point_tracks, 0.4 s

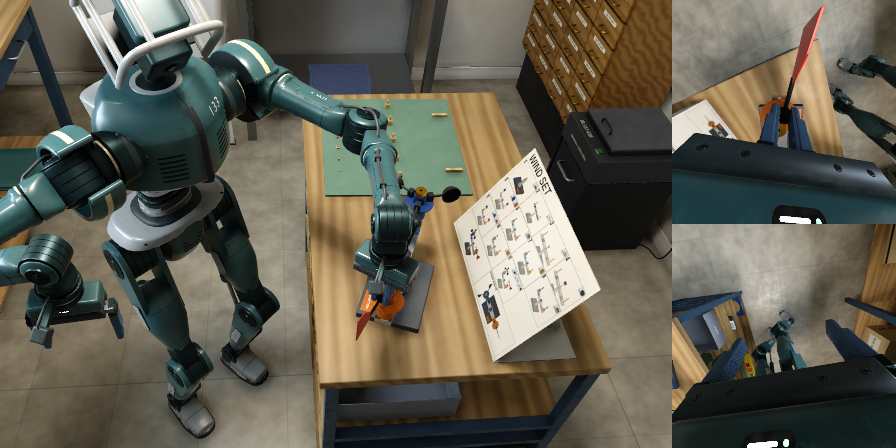R -440 194 1043, -4 68 73, -98 11 -16, 110. L 89 142 1169, -3 68 73, -86 -39 33, 13. Base. Camera 1182, 4 -67 -74
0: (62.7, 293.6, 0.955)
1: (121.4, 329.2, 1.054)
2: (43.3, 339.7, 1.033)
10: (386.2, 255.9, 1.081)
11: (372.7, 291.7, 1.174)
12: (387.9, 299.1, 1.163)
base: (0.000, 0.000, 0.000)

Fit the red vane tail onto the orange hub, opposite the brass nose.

0: (62.7, 293.6, 0.956)
1: (121.4, 329.2, 1.054)
2: (43.4, 339.7, 1.033)
10: (388.8, 257.3, 1.095)
11: (378.1, 294.0, 1.186)
12: (387.3, 298.4, 1.180)
